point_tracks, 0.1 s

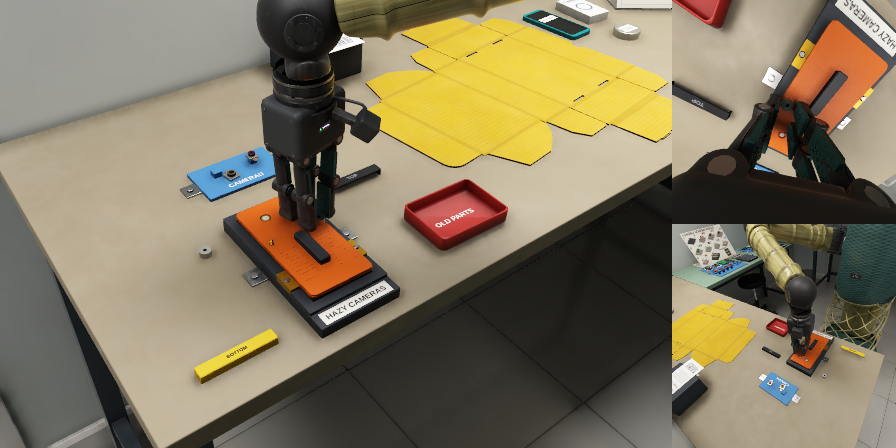R -35 -24 788, -1 77 64, -63 49 -60, 21. Base. Camera 536, 1 -77 -64
0: (303.3, 114.8, 0.711)
1: (317.0, 194.8, 0.800)
2: (294.4, 211.1, 0.776)
base: (0.000, 0.000, 0.000)

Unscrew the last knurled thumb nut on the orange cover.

0: (309.2, 112.4, 0.714)
1: (326.3, 195.8, 0.798)
2: (294.9, 204.4, 0.784)
